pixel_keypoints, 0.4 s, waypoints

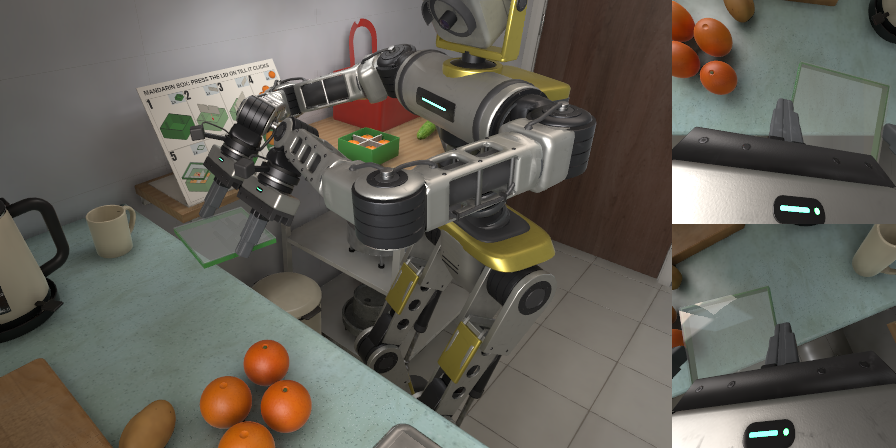R -250 -23 962, -48 86 15, -58 -44 69, 0. L -158 43 854, -44 89 11, -61 -38 69, 0. Base. Camera 632, 0 -86 -51

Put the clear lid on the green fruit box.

R401401497376486493371481494 L437439504404527507410535507 B500500394
